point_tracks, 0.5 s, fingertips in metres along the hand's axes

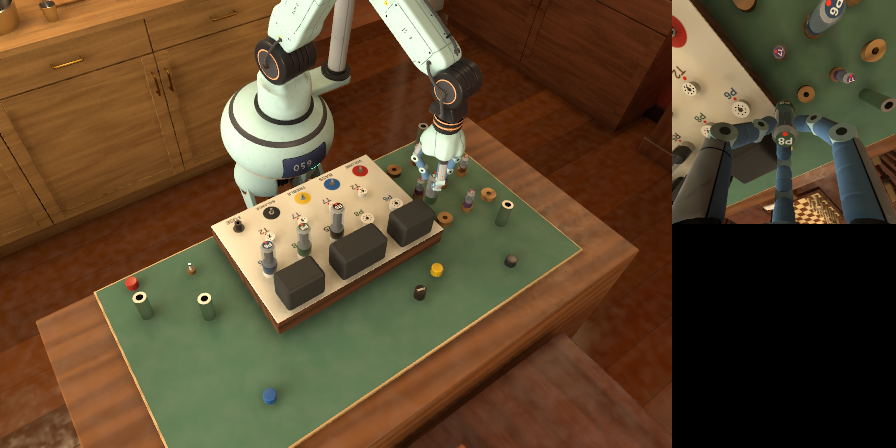R 221 -104 1188, -2 64 77, 86 40 -31, 22, tips 0 -18 145, 17 10 146, -17 10 145. Base. Camera 999, 3 -64 -77
0: (443.0, 135.9, 1.096)
1: (424.8, 173.3, 1.194)
2: (442.1, 180.4, 1.181)
3 thumb: (0.000, -0.018, 0.145)
4 index: (0.017, 0.010, 0.146)
5 middle: (-0.017, 0.010, 0.145)
base: (0.000, 0.000, 0.000)

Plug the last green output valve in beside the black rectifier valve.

0: (393.7, 134.2, 1.050)
1: (377.3, 176.1, 1.143)
2: (397.6, 177.7, 1.141)
3 thumb: (0.000, 0.012, 0.125)
4 index: (-0.022, -0.013, 0.112)
5 middle: (0.020, -0.012, 0.113)
